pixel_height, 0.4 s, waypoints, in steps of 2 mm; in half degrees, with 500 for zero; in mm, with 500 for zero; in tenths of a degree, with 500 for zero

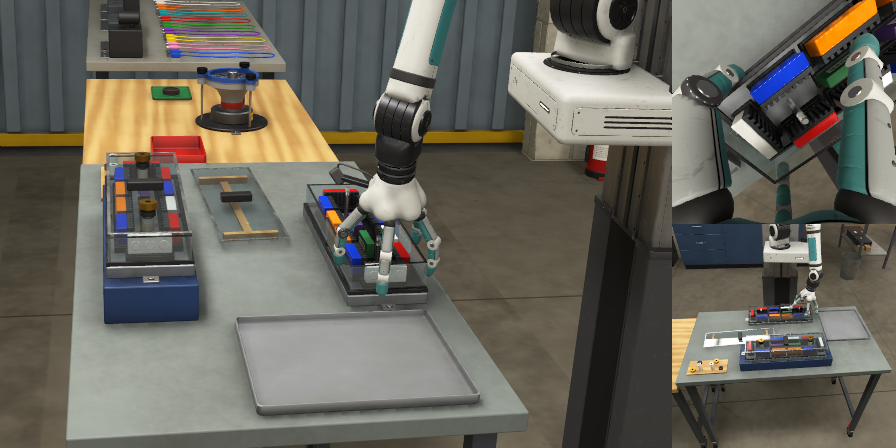R 116 668 1679, -2 97 23, 98 -3 20, 131, tips 0 -77 147, 100 -33 140, 44 58 148, -43 57 147, -89 -29 145. Base. Camera 1583, 2 35 94, 100 -5 0

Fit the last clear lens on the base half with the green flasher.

R385256455498500502486t500519501i500500500m498486500r503486501l500500500 B500500500
